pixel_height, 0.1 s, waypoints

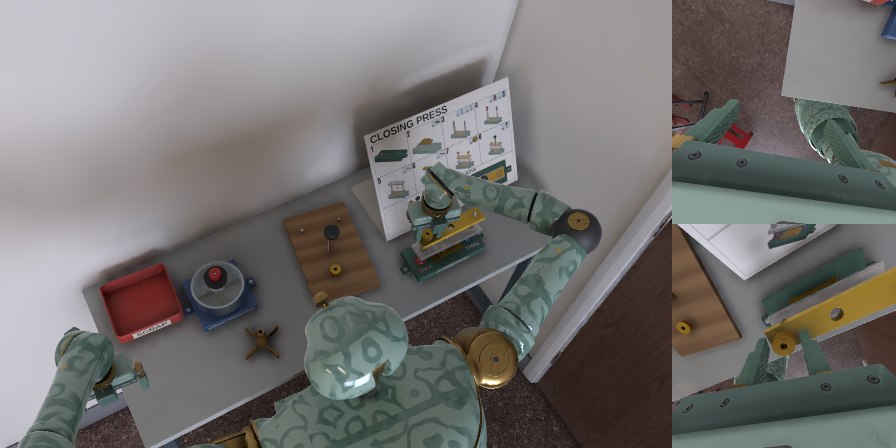R 263 1414 861, 0 100 0, 96 0 26, 40. L -381 1328 436, 0 100 0, 91 0 42, 110. Base. Camera 1559, 3 85 53, 100 -3 0

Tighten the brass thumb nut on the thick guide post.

R426233145500500500500 L113395231500500500500 B500500500
